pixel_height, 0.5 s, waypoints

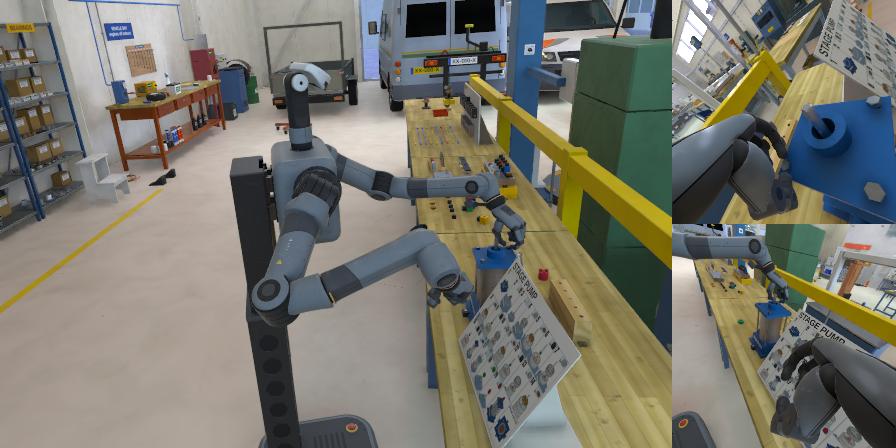R 213 651 1044, -22 91 35, 84 -1 55, 11, tips 17 28 107, 26 65 108, 6 44 75, -13 40 67. L 506 712 1436, 4 100 -4, -64 6 77, 9, tips 17 -27 107, 25 -62 108, 6 -44 74, -13 -40 66. Base. Camera 933, -3 38 92, 100 7 0

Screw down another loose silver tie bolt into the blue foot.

R441300283500500500501t501500500i500500500m500500500r500500500 L508246222499414499491t500494500i500507501m500500500r500500500
